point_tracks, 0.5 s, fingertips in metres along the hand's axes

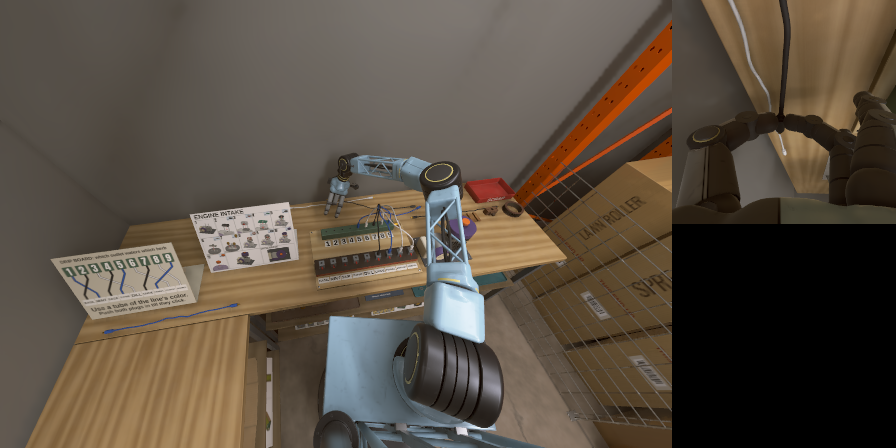R -20 -134 1261, -30 55 78, -5 81 -58, 6, tips 0 -20 158, 30 98 175, 0 9 161, -30 94 177. Base. Head 3 53. Camera 1004, 0 -60 -80
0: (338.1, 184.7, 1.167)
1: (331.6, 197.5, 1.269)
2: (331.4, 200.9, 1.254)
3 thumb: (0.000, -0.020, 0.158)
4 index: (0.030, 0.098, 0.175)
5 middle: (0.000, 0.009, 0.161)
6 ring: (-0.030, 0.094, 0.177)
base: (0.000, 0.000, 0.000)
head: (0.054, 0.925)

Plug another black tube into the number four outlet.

0: (332.0, 189.3, 1.092)
1: (331.7, 197.5, 1.209)
2: (332.5, 200.8, 1.204)
3 thumb: (0.000, -0.004, 0.151)
4 index: (0.030, 0.095, 0.176)
5 middle: (0.000, -0.014, 0.146)
6 ring: (-0.030, 0.095, 0.177)
